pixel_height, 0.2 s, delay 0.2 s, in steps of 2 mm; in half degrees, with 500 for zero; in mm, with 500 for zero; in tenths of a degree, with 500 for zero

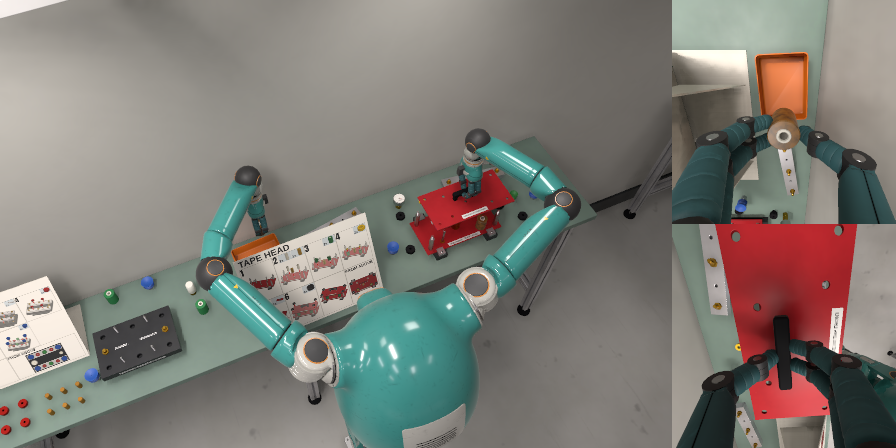R 357 1576 1164, 0 100 0, 38 0 -92, 9, tips 0 -14 145, 12 12 146, -12 12 146. L -298 1569 1042, -2 100 1, -34 -1 94, 25, tips 0 23 145, 12 -20 146, -12 -19 146. Base. Camera 2639, -3 83 55, 100 4 0

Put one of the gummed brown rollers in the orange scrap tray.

R465188532500500500491t500538474i500466478m500468481 L245239506500500500486t500484494i500513496m500512496 B500500500
